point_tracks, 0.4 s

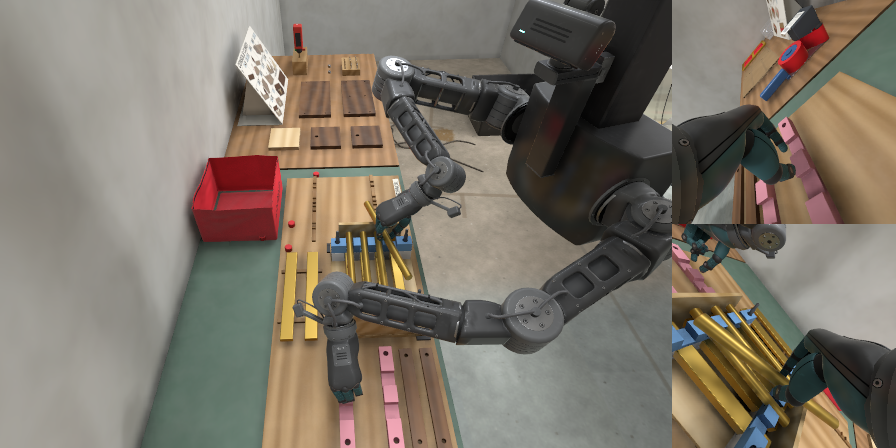R 130 31 1048, -14 60 79, -95 14 -27, 6, tips 15 32 124, 16 60 126, 6 44 63, -11 43 56. L 21 346 854, 19 70 69, -3 -70 71, 11, tips 15 -28 124, 15 -65 125, 6 -43 74, -10 -40 66. Base. Camera 1698, -1 -71 -70
0: (397.2, 205.7, 0.953)
1: (389.8, 234.2, 1.051)
2: (380.6, 235.7, 1.044)
3: (0.015, 0.032, 0.124)
4: (0.016, 0.060, 0.126)
5: (0.006, 0.044, 0.063)
6: (-0.011, 0.043, 0.056)
10: (334.2, 361.2, 0.771)
11: (344.6, 380.1, 0.865)
12: (345.3, 394.7, 0.843)
13: (0.015, -0.028, 0.124)
14: (0.015, -0.065, 0.125)
15: (0.006, -0.043, 0.074)
16: (-0.010, -0.040, 0.066)
base: (0.000, 0.000, 0.000)

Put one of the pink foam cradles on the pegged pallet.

0: (409.0, 225.4, 0.926)
1: (401.3, 252.6, 1.024)
2: (393.5, 252.3, 1.023)
3: (0.016, 0.043, 0.121)
4: (0.017, 0.048, 0.122)
5: (0.006, 0.044, 0.062)
10: (334.2, 361.2, 0.770)
11: (344.5, 380.0, 0.865)
12: (345.2, 394.9, 0.843)
14: (0.015, -0.066, 0.126)
base: (0.000, 0.000, -0.001)
